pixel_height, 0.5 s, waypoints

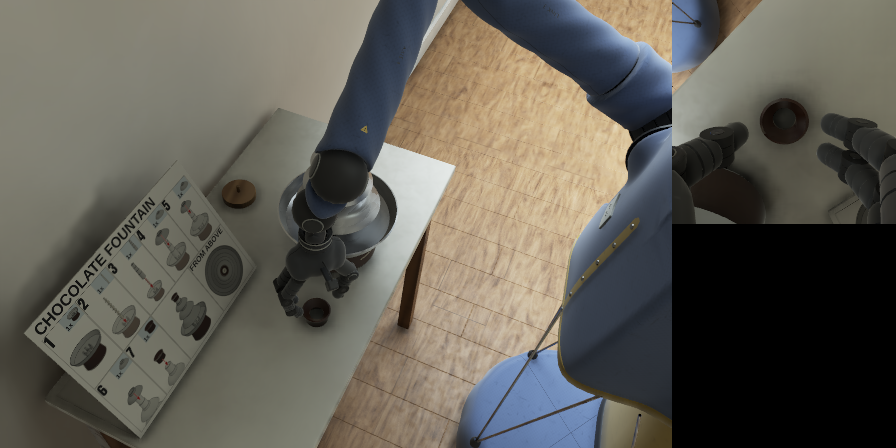R -28 1091 710, 0 100 0, -94 0 -34, 65, tips 0 -45 177, 15 43 178, -15 43 178. Base. Camera 1169, 1 77 63, 100 -1 0

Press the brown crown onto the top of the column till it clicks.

R316310027500500500501t500499500i500500500m500500500 B500500500
